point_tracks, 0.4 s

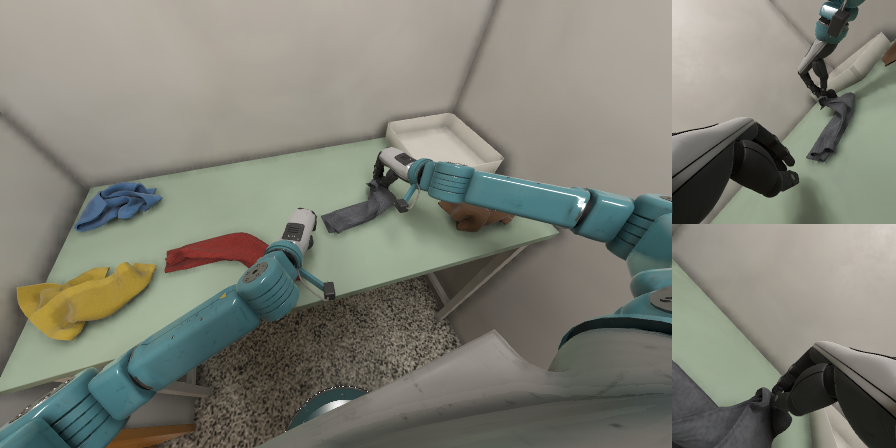R 113 -126 644, -23 21 95, -42 -90 10, 0, tips 14 37 125, 19 50 125, 3 47 125. L -60 19 554, 5 14 99, -11 99 -13, 8, tips 15 -35 124, 21 -58 125, 4 -58 125. Base. Head -22 52. Camera 1305, 0 -61 -79
0: (398.9, 154.1, 0.530)
1: (379.0, 179.1, 0.643)
2: (375.7, 172.5, 0.645)
3: (0.014, 0.037, 0.125)
4: (0.019, 0.050, 0.125)
5: (0.003, 0.047, 0.125)
10: (298.1, 224.5, 0.435)
11: (308.0, 237.4, 0.552)
12: (309.5, 225.5, 0.556)
13: (0.015, -0.035, 0.124)
14: (0.021, -0.058, 0.125)
15: (0.004, -0.058, 0.125)
base: (0.000, 0.000, 0.000)
head: (-0.385, 0.908)

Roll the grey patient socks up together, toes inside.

0: (398.0, 161.3, 0.542)
1: (379.3, 185.1, 0.655)
2: (376.1, 178.4, 0.658)
3: (0.017, 0.058, 0.118)
4: (0.019, 0.037, 0.120)
5: (0.005, 0.042, 0.123)
10: (298.2, 224.5, 0.435)
11: (308.1, 237.4, 0.552)
12: (309.5, 225.6, 0.555)
head: (-0.382, 0.908)
